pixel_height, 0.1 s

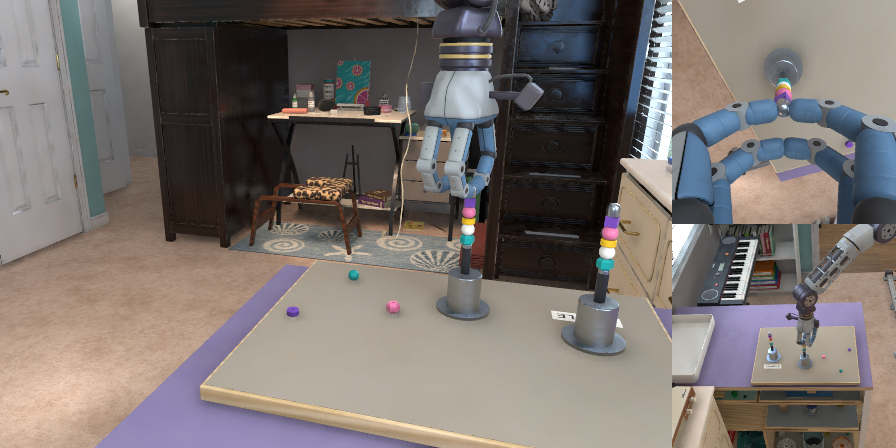R 149 166 644, 0 100 -1, -59 0 -81, 7, tips 18 -11 130, 18 11 130, -18 5 130, -18 -6 130. Base. Camera 334, 0 30 95, 100 0 0

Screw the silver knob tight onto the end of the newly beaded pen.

R457193168501538500493t500511494i500483489m500485490r500515490 B500500500
